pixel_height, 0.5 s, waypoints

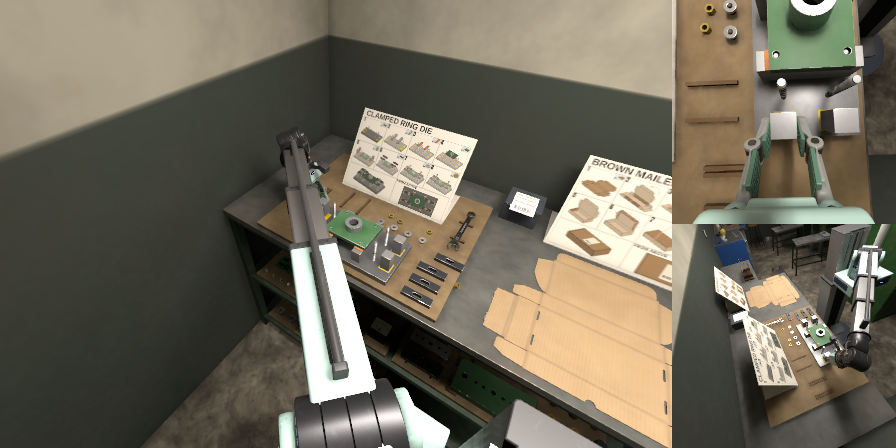R -48 699 828, 41 87 -28, -57 1 -82, 29. Base. Camera 792, 0 70 72, 100 0 0

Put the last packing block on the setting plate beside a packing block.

R322204081499500500489
